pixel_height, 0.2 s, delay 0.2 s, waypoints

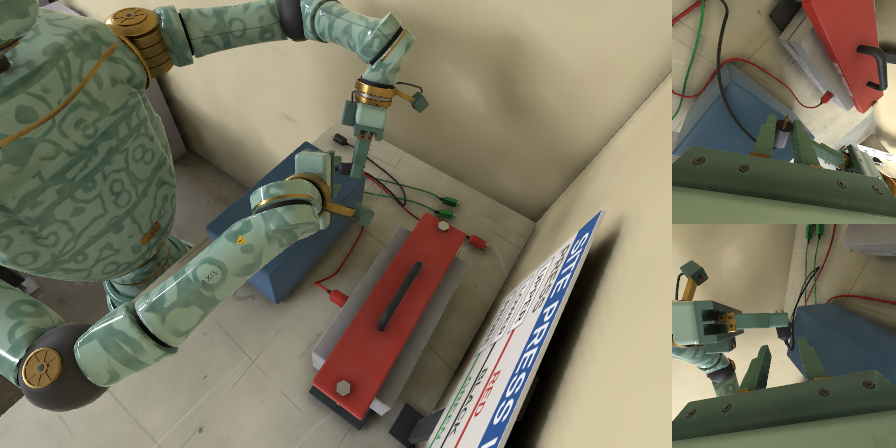R 13 492 422, 30 55 78, 1 82 -58, 38. L 56 518 460, -16 88 -44, -5 -45 -89, 22. Base. Camera 742, 3 84 54, 100 -3 0

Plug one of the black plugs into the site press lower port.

R333173248500500500500 L354167226500494504478 B500500500
